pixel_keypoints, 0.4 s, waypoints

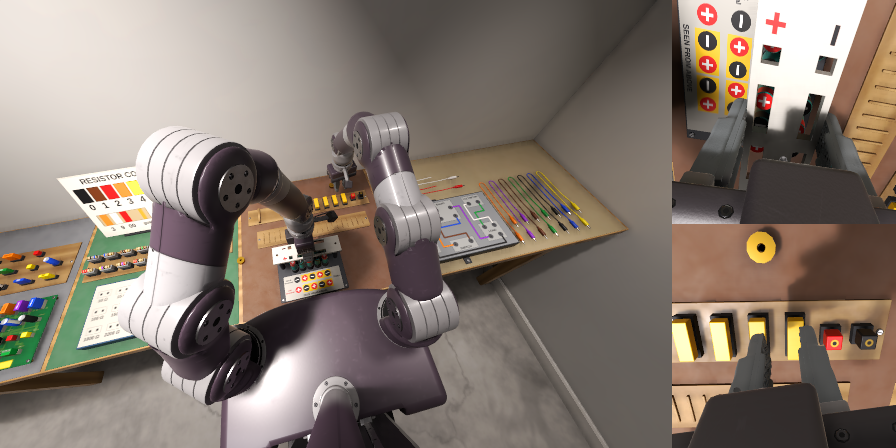R 18 -147 873, -2 43 90, 92 -35 19, 25. L -92 79 700, 0 53 85, -23 -83 52, 55. Base. Camera 746, 0 -52 -85

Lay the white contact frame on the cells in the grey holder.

R496403572489433567500430563 L465507500468523497472550504 B500500500
